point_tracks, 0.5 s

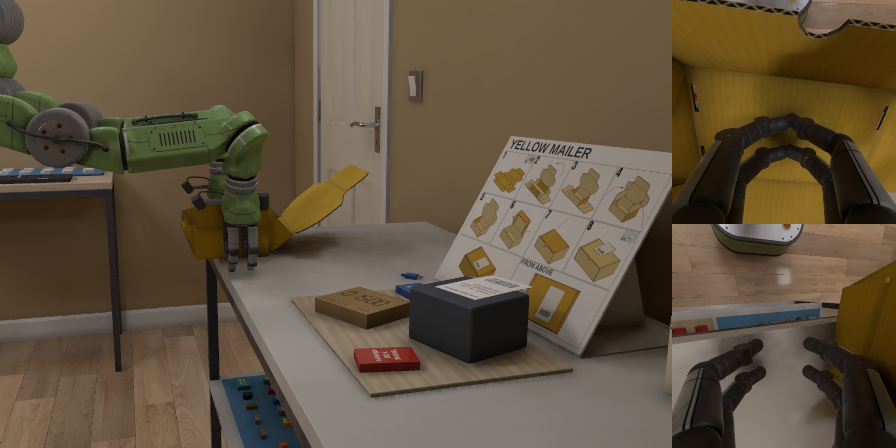R -190 62 1381, -9 86 50, -25 -50 83, 44, tips 18 -30 147, 18 29 147, -18 30 146, -18 -30 146. L -250 36 1573, 0 98 19, -29 -18 94, 0, tips 20 8 146, 18 -1 139, -18 -2 139, -18 7 142. Base. Camera 1123, 0 -98 -18
0: (239.8, 201.0, 1.321)
1: (240.5, 263.5, 1.355)
2: (236.0, 246.0, 1.407)
3: (0.018, -0.030, 0.147)
4: (0.018, 0.029, 0.147)
5: (-0.018, 0.030, 0.146)
6: (-0.018, -0.030, 0.146)
10: (222.4, 185.9, 1.551)
11: (223.1, 238.1, 1.583)
12: (224.3, 239.9, 1.564)
13: (0.020, 0.008, 0.146)
14: (0.018, -0.001, 0.139)
15: (-0.018, -0.002, 0.139)
16: (-0.018, 0.007, 0.142)
base: (0.000, 0.000, 0.000)

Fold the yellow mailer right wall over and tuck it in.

0: (239.5, 200.7, 1.319)
1: (240.3, 263.4, 1.352)
2: (235.8, 245.6, 1.406)
3: (0.018, -0.031, 0.147)
4: (0.018, 0.031, 0.147)
5: (-0.018, 0.031, 0.146)
6: (-0.018, -0.030, 0.147)
10: (222.6, 186.0, 1.552)
11: (223.3, 238.2, 1.583)
12: (224.5, 240.0, 1.565)
13: (0.019, 0.002, 0.143)
14: (0.018, -0.001, 0.140)
15: (-0.018, 0.001, 0.138)
16: (-0.018, -0.001, 0.138)
base: (0.000, 0.000, 0.001)
